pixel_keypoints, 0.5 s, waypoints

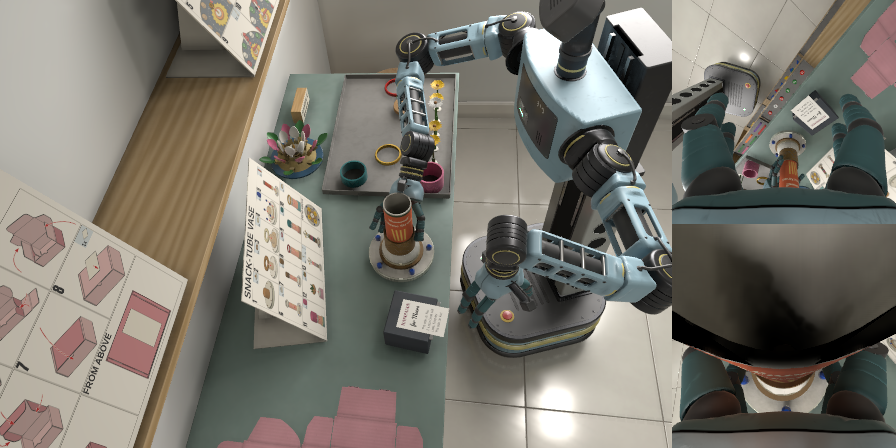R 160 16 1477, -21 97 7, -93 -22 30, 110, tips 18 -63 131, 19 63 131, -19 47 136, -19 -48 136. L 319 152 1148, 14 56 81, -88 45 -16, 112, tips 19 66 131, 19 -66 131, -19 -66 131, -19 66 131. Base. Camera 1362, -14 -56 -81

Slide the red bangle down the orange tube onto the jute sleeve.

R573428500585504500540488499t500500500m500515496r500485495 L663567500 B500500500
